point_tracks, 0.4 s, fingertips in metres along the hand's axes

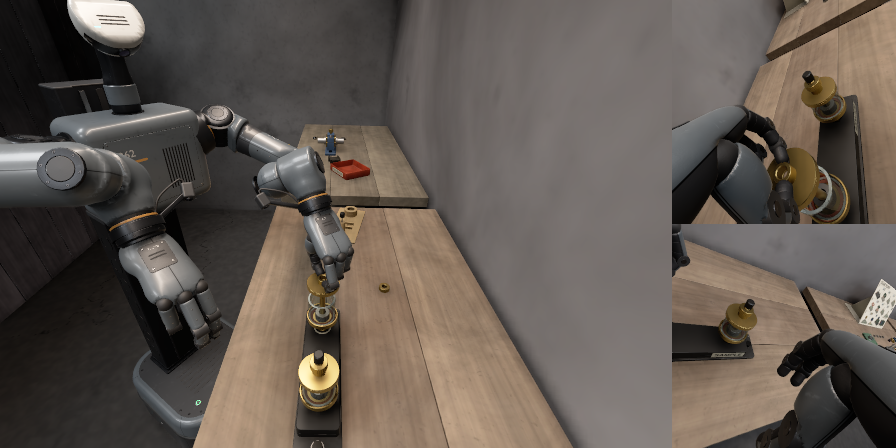R -212 142 457, -3 85 52, 73 38 -57, 62, tips 17 7 124, 27 86 125, 6 86 125, -13 40 67. L -21 112 593, -1 86 51, -56 -43 71, 7, tips 17 -29 107, 25 -61 109, 6 -45 64, -13 -42 57. Base. Camera 564, 2 -85 -52
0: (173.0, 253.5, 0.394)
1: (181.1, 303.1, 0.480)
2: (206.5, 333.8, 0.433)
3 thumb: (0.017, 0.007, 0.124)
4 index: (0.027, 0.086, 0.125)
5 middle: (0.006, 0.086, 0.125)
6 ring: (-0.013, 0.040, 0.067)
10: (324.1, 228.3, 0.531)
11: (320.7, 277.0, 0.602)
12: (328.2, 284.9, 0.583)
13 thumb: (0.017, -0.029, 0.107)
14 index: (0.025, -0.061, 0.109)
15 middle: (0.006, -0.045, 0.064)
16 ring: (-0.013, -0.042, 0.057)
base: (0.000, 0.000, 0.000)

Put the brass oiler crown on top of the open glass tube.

0: (172.8, 253.5, 0.394)
1: (180.9, 303.0, 0.480)
2: (206.4, 333.8, 0.433)
6 ring: (-0.013, 0.040, 0.066)
10: (321.8, 230.9, 0.538)
11: (321.1, 280.8, 0.604)
12: (326.6, 286.4, 0.590)
13 thumb: (0.018, -0.036, 0.105)
14 index: (0.024, -0.055, 0.105)
